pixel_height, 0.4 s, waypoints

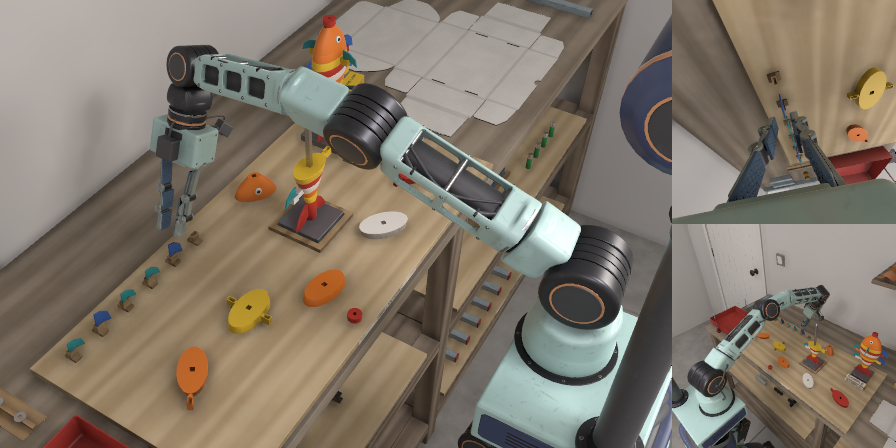R -287 1019 1047, -20 92 -32, 85 0 -53, 25. Base. Camera 1121, 0 70 71, 100 0 0

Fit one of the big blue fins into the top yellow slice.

R175237061502500499500 B500500500
